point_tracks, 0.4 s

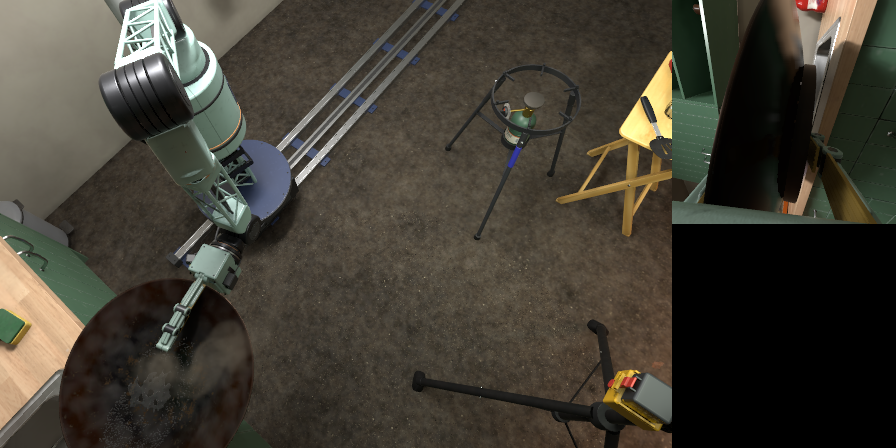R -385 286 981, -37 83 -43, 6 48 88, 65. Base. Camera 1981, -10 -40 -91
0: (199.3, 297.3, 1.032)
1: (166.3, 338.6, 0.943)
2: (180.5, 346.5, 1.018)
base: (0.000, 0.000, 0.000)

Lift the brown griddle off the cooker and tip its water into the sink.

0: (180.0, 304.9, 1.030)
1: (146.3, 347.0, 0.970)
2: (149.9, 349.1, 0.987)
